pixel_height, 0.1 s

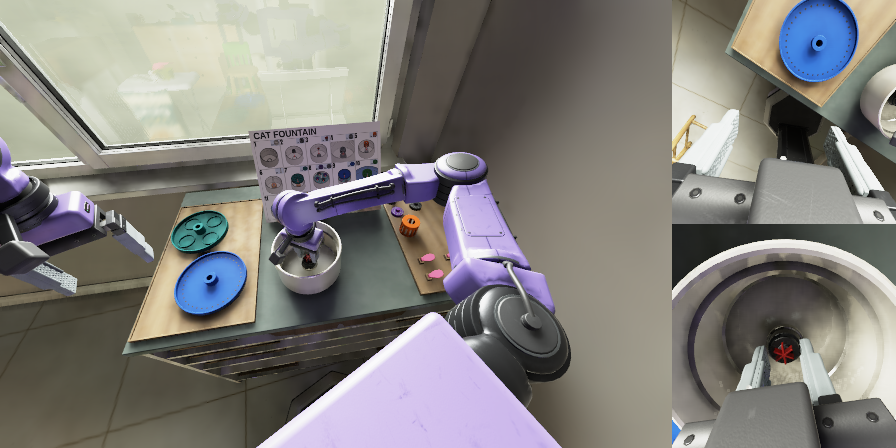R -79 550 346, 3 99 10, 92 1 -38, 35. L -357 313 173, 0 100 0, 84 0 54, 94. Base. Head -32 50. Camera 610, 0 77 64, 100 0 0

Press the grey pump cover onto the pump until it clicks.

R311239112499477503500 L107266297 B500500500 E500500
